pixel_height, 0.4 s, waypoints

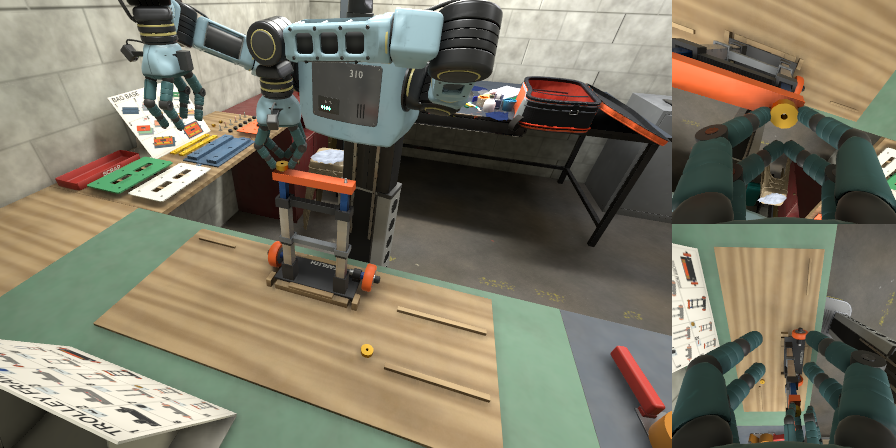R -309 213 656, 1 100 1, 29 -1 96, 40, tips 18 -28 131, 19 28 131, -19 28 131, -19 -28 131. L -105 288 637, 0 100 8, -100 0 0, 22, tips 19 19 131, 19 -19 131, -19 -7 127, -19 7 127. Base. Camera 652, 1 58 81, 100 -3 0

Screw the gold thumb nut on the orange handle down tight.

R180116440500501499499t500501499i500500500m500500500r500500500 L289159365500624500486t500489497i500517494m500502499r500497499 B501500500
